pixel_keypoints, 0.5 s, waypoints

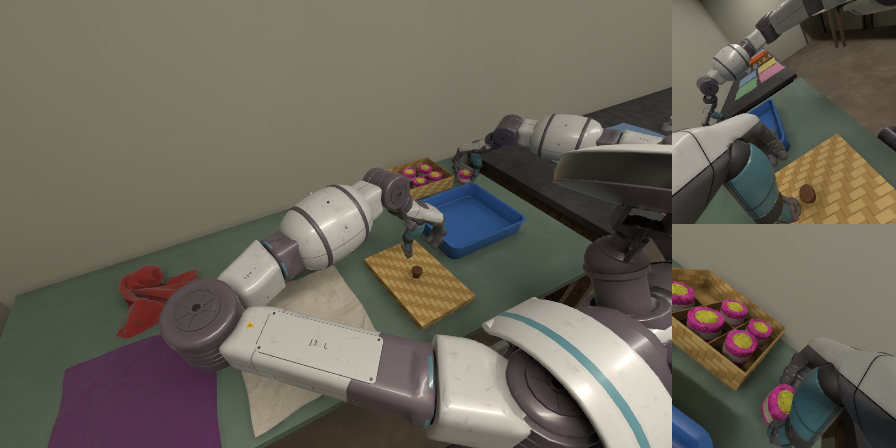R 536 -214 1330, 6 76 65, -50 -54 67, 57, tips 21 19 153, 30 95 154, 6 97 155. L 235 62 880, 6 76 65, -89 34 -32, 62, tips 21 -17 153, 30 -99 155, 6 -99 155. Base. Camera 773, -5 -76 -65

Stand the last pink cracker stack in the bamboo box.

R633383500632426505622417495t500507499i500494499m500496500 L589481500571541498596523502t500501500i500500500 B500500500
